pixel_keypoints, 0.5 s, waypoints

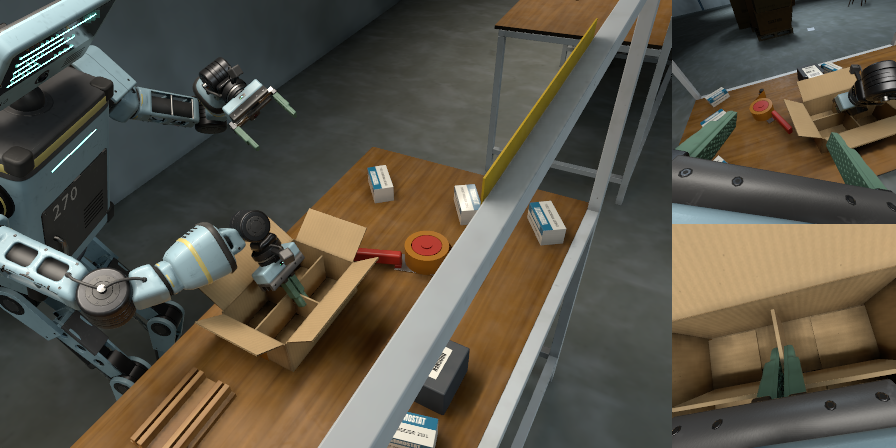R -76 169 1204, 51 80 33, -54 59 -60, 3. L -149 -227 1285, 70 67 -25, -71 68 -15, 110. Base. Camera 967, -10 -76 -65

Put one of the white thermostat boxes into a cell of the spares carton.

R436547498469602501460617494 L405311500 B500500500
